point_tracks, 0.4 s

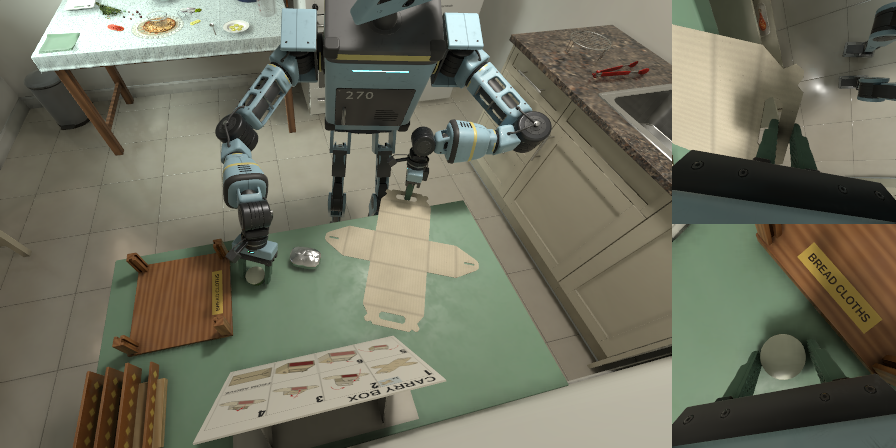R -230 149 928, -12 82 56, -97 -23 12, 63. L 253 -103 1140, -7 72 69, 21 -67 72, 17. Base. Camera 873, 2 -57 -82
0: (254.0, 241.9, 0.861)
1: (268.3, 278.6, 0.923)
2: (241.0, 271.4, 0.933)
10: (415.2, 164.7, 1.058)
11: (407.2, 190.4, 1.154)
12: (406.7, 196.7, 1.127)
base: (0.000, 0.000, 0.000)

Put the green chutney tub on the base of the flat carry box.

0: (254.0, 241.9, 0.862)
1: (267.6, 278.4, 0.924)
2: (241.8, 271.6, 0.933)
10: (415.1, 164.7, 1.058)
11: (407.2, 190.7, 1.153)
12: (406.7, 196.5, 1.128)
